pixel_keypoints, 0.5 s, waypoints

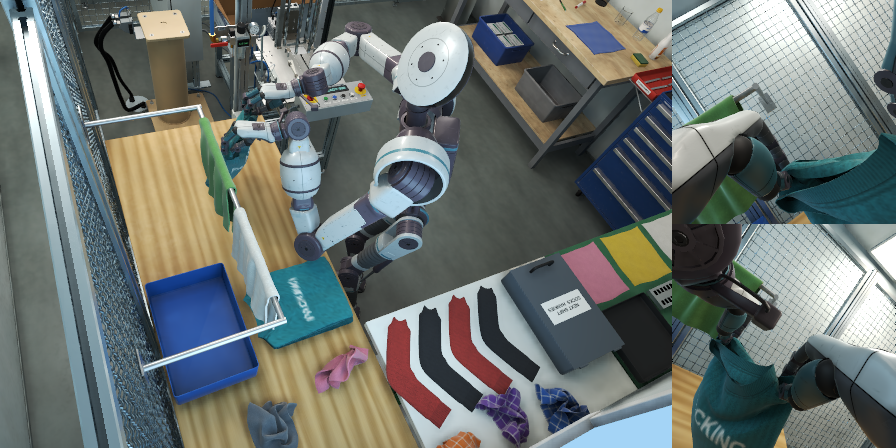R -300 -406 1751, -70 51 51, -67 -21 -71, 3, tips 25 64 150, 29 88 154, 6 86 153. L -367 -259 1638, -70 50 50, 66 22 71, 2, tips 18 -43 153, 25 -66 154, 8 -65 156. Base. Camera 1669, 19 -54 -82

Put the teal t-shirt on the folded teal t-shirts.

R438301500419334498416332502t500521489i501481495m500494498 L414354500394386498391385502t507466486i504521490m499514492 B500500500
